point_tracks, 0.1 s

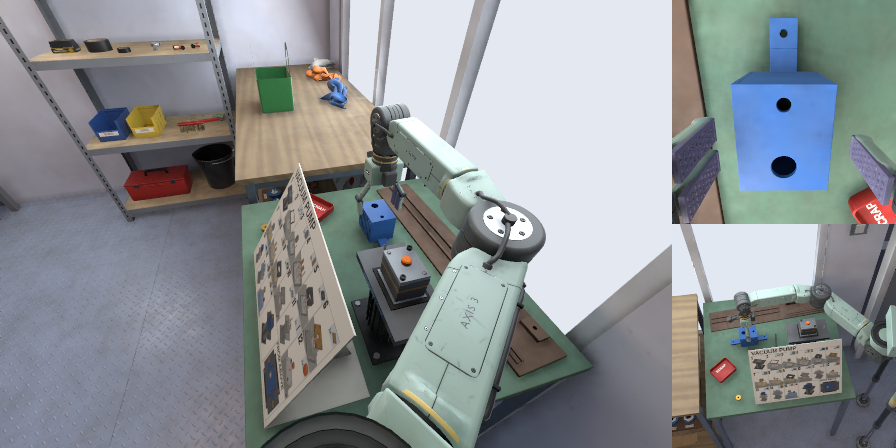R 119 -48 785, -1 74 67, -96 19 -22, 98. Base. Head 0 42. Camera 585, 0 -74 -67
0: (382.2, 168.9, 0.705)
1: (396.2, 202.3, 0.798)
2: (357.6, 209.8, 0.772)
base: (0.000, 0.000, 0.000)
head: (0.001, 0.734)

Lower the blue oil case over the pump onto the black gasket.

0: (381.4, 174.8, 0.716)
1: (395.3, 207.0, 0.810)
2: (357.2, 214.5, 0.784)
